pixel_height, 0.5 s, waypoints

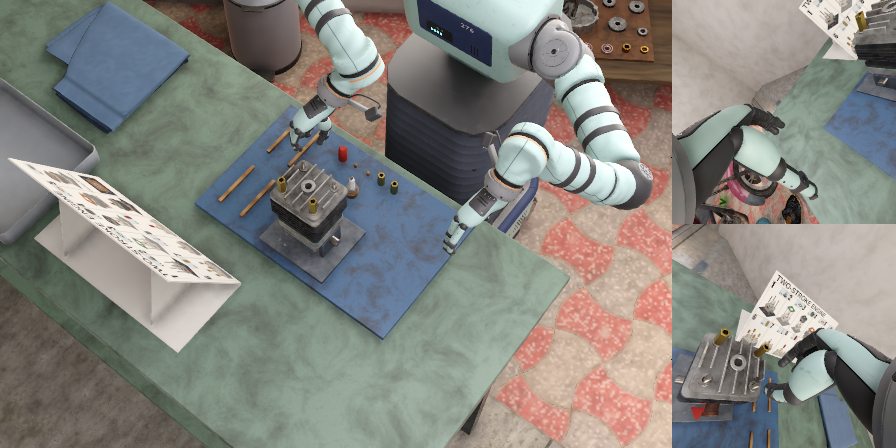R -74 1420 956, -3 100 -1, -93 -3 -37, 16, tips 13 19 104, 13 60 105, 5 36 62. L 207 1433 775, 0 100 0, 75 0 66, 81, tips 13 7 104, 17 -86 105, 3 -86 105. Base. Camera 1719, -2 87 48, 100 2 0

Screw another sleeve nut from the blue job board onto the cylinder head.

R362110289501500499499t500500500i500500500m500500500 L466231285500500500499t500500500i500500500m501499500 B500500500
